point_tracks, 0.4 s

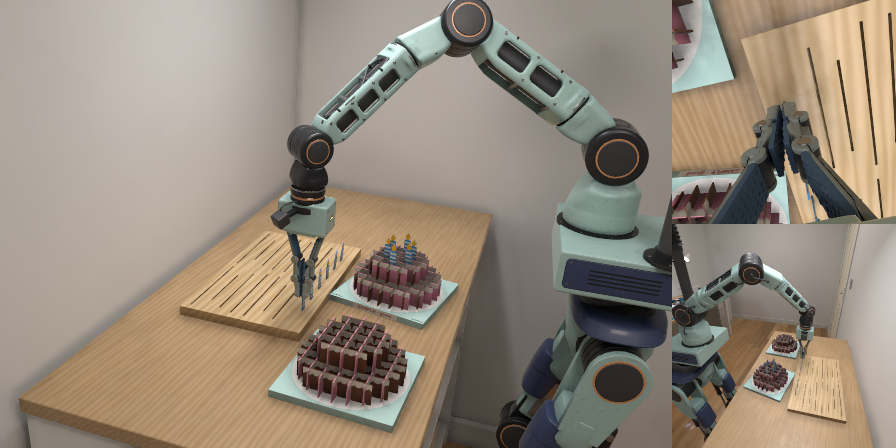R -64 121 1277, -6 92 38, -95 -18 26, 1. Base. Camera 669, 6 -92 -37
0: (305.1, 228.6, 1.231)
1: (307.3, 286.6, 1.274)
2: (297.0, 284.3, 1.280)
base: (0.000, 0.000, 0.000)

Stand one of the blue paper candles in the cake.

0: (308.0, 196.6, 1.200)
1: (309.8, 257.1, 1.244)
2: (299.9, 255.0, 1.249)
